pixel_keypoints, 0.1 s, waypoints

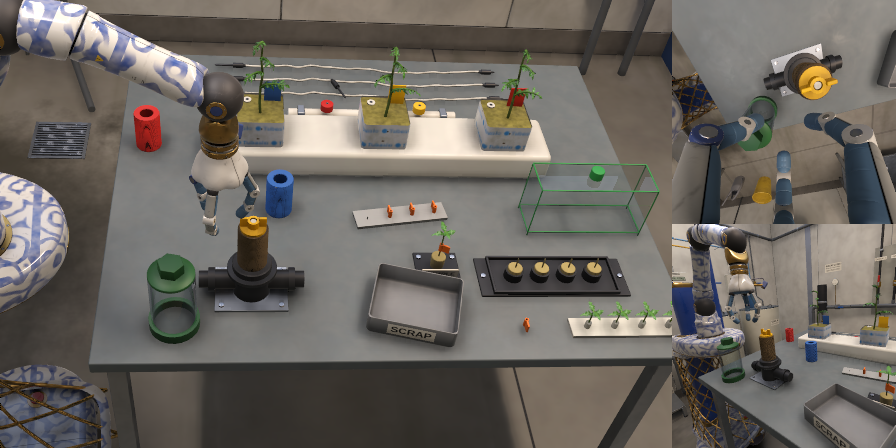R -198 -17 1502, -9 70 71, 74 53 -42, 52, tips 0 -34 147, 30 17 147, -30 17 146. Base. Camera 1326, 9 -69 -72

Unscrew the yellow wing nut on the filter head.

R409392514403446520413492507t500500500i500500500m500500500 B501500500
